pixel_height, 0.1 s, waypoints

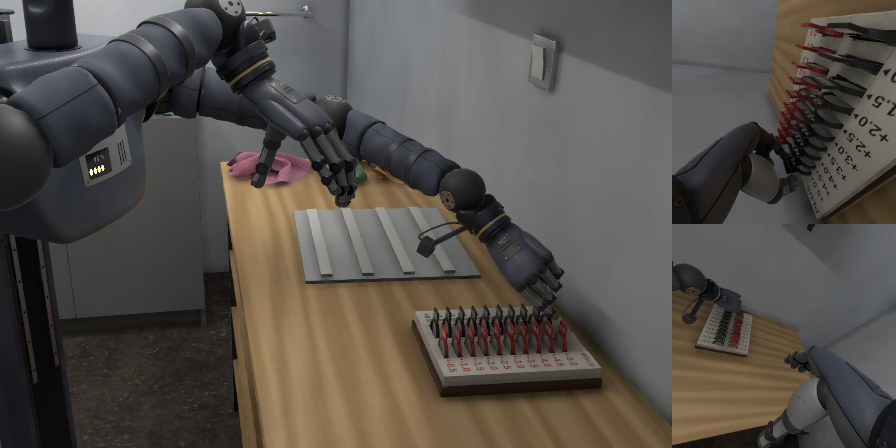R -34 313 852, 0 100 0, 95 0 -32, 96, tips 15 -12 123, 21 106 124, 4 106 125, -13 107 122, -28 104 102. L 342 556 998, 67 74 6, -11 2 99, 14, tips 15 -27 124, 15 -67 125, 7 -44 67, -10 -41 60, -21 -40 54. Base. Camera 627, 1 39 92, 100 -3 0

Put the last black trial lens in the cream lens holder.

R301184314 L547305071500500501503t500502500i500497500m500501505r500500502l500500502 B500500500
